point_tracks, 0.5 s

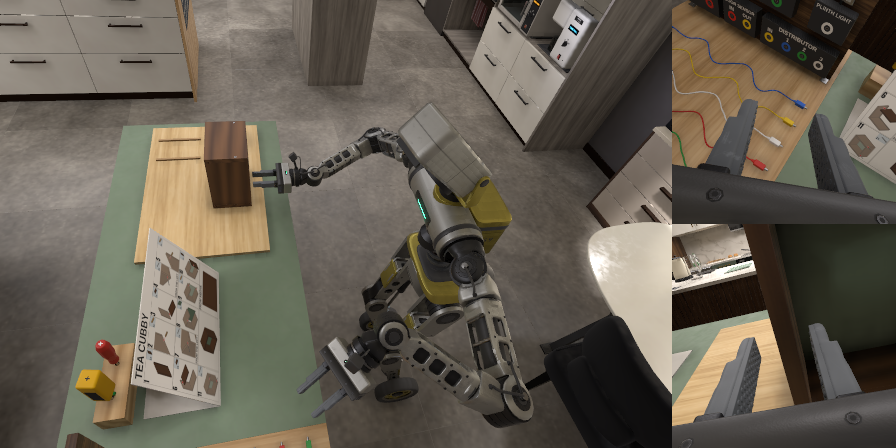R -283 -158 1405, -98 8 -19, -18 -77 61, 40. L -49 344 776, -75 66 4, -57 -67 47, 42. Base. Camera 2019, 11 -63 -77
0: (288.9, 176.5, 1.428)
1: (255.5, 184.3, 1.387)
2: (254.5, 172.5, 1.423)
10: (355.8, 359.0, 0.771)
11: (301.4, 385.0, 0.791)
12: (318.4, 412.9, 0.762)
base: (0.000, 0.000, 0.000)

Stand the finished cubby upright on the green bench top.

0: (272.0, 177.4, 1.416)
1: (237.8, 185.3, 1.375)
2: (237.2, 173.3, 1.411)
10: (355.5, 359.0, 0.772)
11: (301.2, 385.1, 0.791)
12: (318.2, 413.0, 0.762)
